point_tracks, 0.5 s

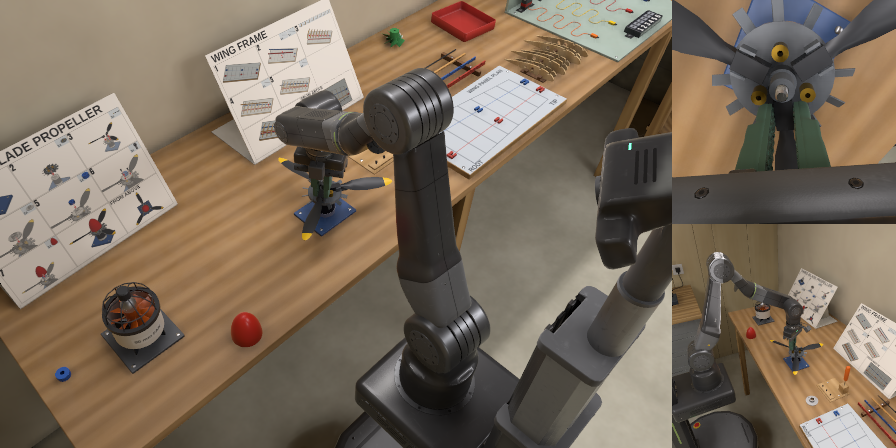R -34 -76 1365, 0 67 75, 97 19 -16, 14. Base. Camera 1068, 0 -67 -75
0: (319.7, 150.6, 1.276)
1: (313.3, 188.6, 1.368)
2: (327.6, 191.3, 1.362)
base: (0.000, 0.000, 0.000)

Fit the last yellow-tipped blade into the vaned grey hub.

0: (319.8, 145.4, 1.265)
1: (311.9, 183.9, 1.357)
2: (329.1, 187.1, 1.351)
